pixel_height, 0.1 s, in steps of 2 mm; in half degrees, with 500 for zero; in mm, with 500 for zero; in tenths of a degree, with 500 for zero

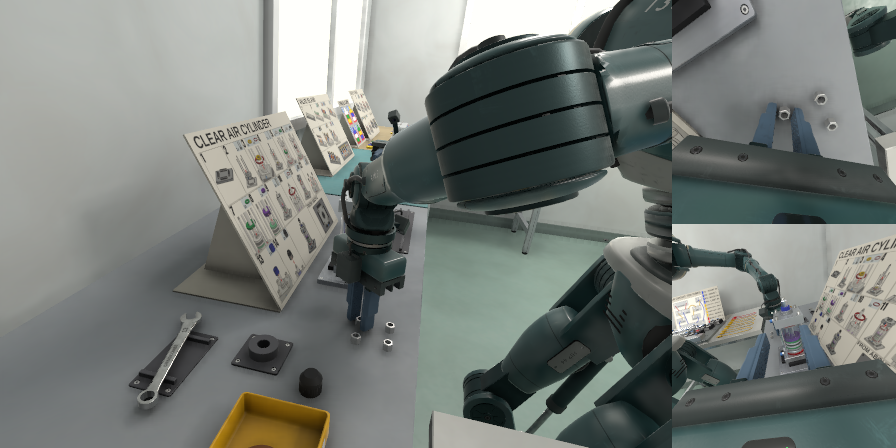R 127 176 856, -32 1 -95, -95 0 32, 40. L 62 348 502, -1 100 0, 60 0 -80, 21. Base. Camera 1143, 3 37 93, 100 -7 0

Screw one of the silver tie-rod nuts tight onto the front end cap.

R386159484 L359316398500500500480 B500500500
